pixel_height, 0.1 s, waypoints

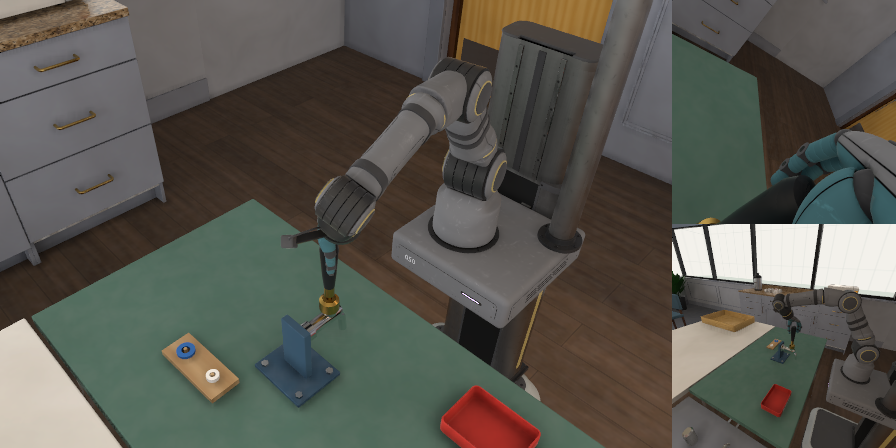R -9 674 726, 0 100 0, -10 0 100, 40, tips 13 13 105, 20 66 106, 5 65 105. Base. Camera 899, 0 64 77, 100 0 0

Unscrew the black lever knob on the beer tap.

R329262214500502500490t500505500i500493500m500494500 B500500500
